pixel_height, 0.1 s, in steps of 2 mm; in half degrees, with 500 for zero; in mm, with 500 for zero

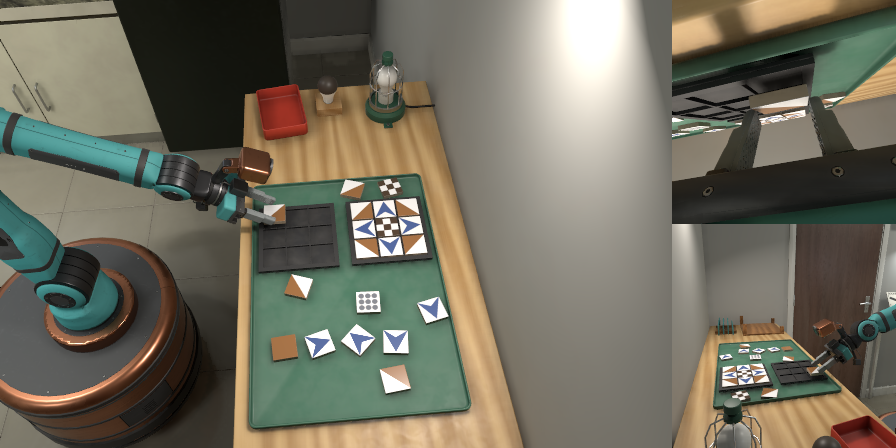R -188 1023 824, 81 59 5, -7 0 100, 49. Camera 1935, -3 80 61, 100 3 0

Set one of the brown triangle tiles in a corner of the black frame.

R268208456500500500494
